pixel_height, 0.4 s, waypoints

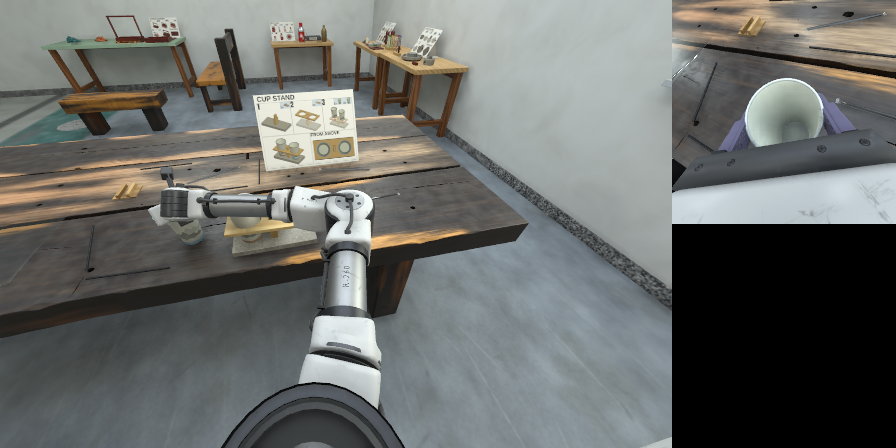R -457 451 536, -57 57 60, 72 0 69, 80. Base. Camera 562, 0 69 73, 100 0 0

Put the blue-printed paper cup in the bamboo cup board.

R167189182500503500499 B500500500
